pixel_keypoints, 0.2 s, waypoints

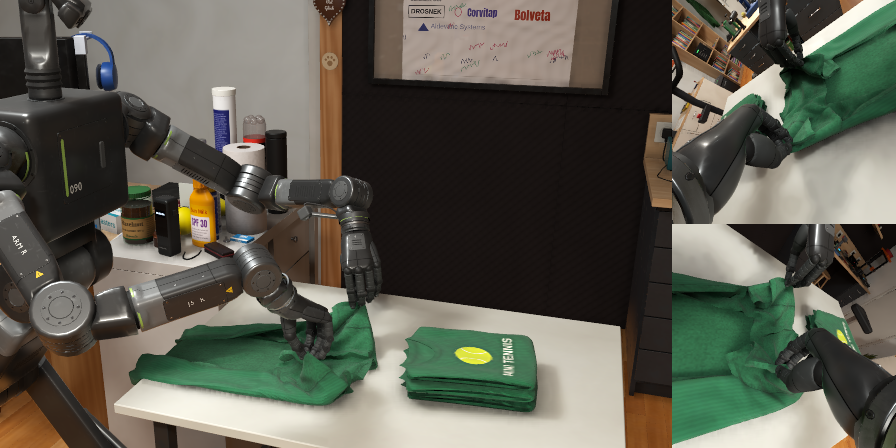R -58 238 1370, 3 96 28, 74 -21 64, 0, tips 18 46 121, 23 58 126, 4 53 124, -13 51 122, -27 53 109. L 40 155 1548, 8 94 33, -6 -32 95, 0, tips 16 -45 122, 21 -57 126, 4 -53 124, -13 -48 122, -27 -50 110. Base. Camera 1531, 0 -95 -32

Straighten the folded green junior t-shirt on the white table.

R466595492464690492473684492t501520489i497483493m500495497r500501500l500500500 L514530500t503477489i498520491m500506497r500499500l500500500
